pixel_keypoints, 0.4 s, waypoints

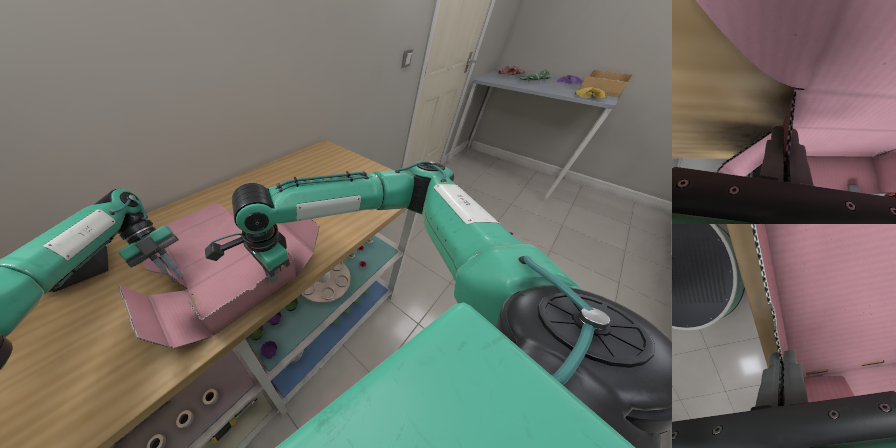R -153 123 592, -2 73 68, -68 -51 52, 3. L -412 133 639, 52 83 23, 72 -56 40, 3. Base. Head -34 43. Camera 566, 0 -73 -68

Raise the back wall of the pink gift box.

R426525501437579504434573498 L309517488344572494338578498 B500500500
